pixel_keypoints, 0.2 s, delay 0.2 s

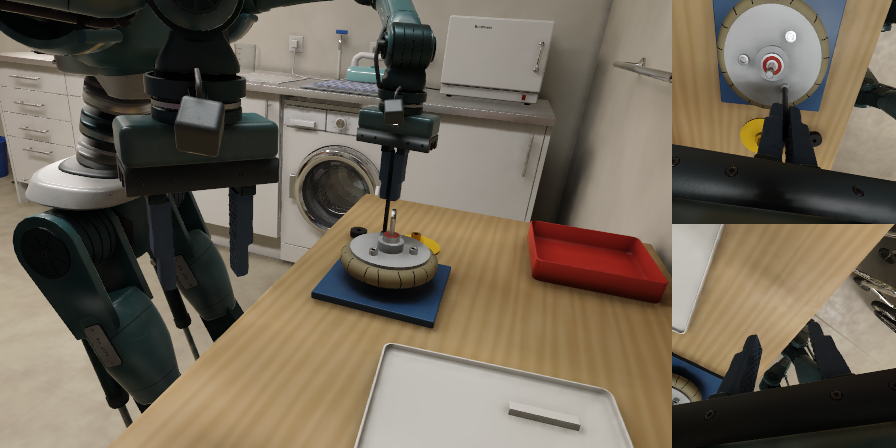R -109 34 392, -7 92 38, -87 13 -48, 49. L 84 -51 728, -7 92 38, -89 -23 39, 5. Base. Camera 371, 6 -92 -38

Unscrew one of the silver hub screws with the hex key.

R362343500 L564323495547440495560444496 B500500500
